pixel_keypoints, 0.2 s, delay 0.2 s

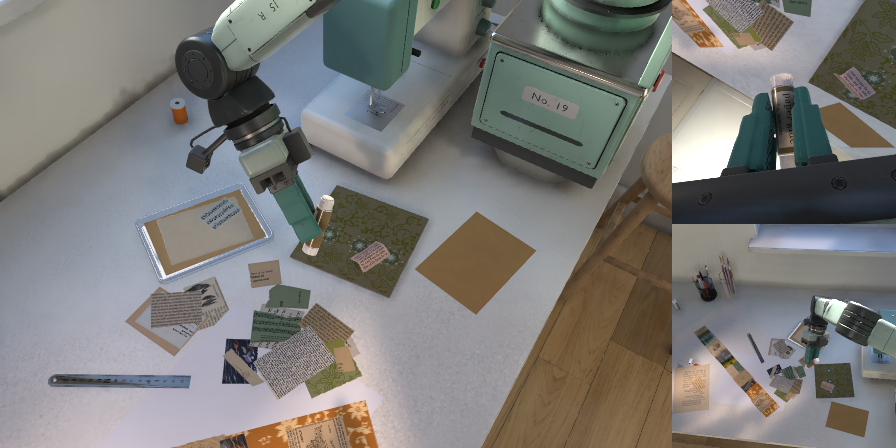R -34 2 769, 44 84 30, 3 -35 94, 18. Camera 711, 2 -63 -78

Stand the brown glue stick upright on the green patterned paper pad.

R433361538476491543484475528
